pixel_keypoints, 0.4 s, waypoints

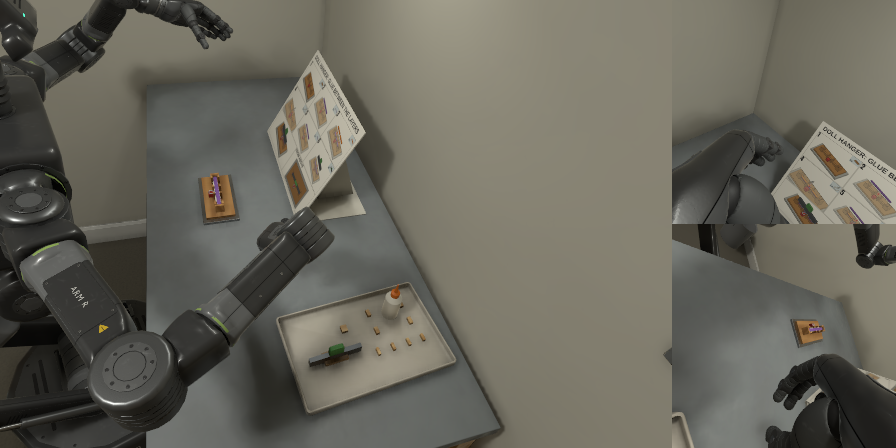R -103 81 902, 18 52 84, -76 -47 45, 25, tips 15 27 124, 24 67 125, 6 67 125, -10 40 66, -21 39 59. L -301 -471 1110, 68 68 28, -30 61 -74, 96, tips 15 12 123, 21 -106 124, 4 -106 125, -13 -107 122, -28 -104 102. Base. Camera 818, 9 -70 -71

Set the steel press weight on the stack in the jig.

R470626421501676414491643429t500499500i500501500m500501500r500500501l500501501 L344163500369231500392211500 B500500500
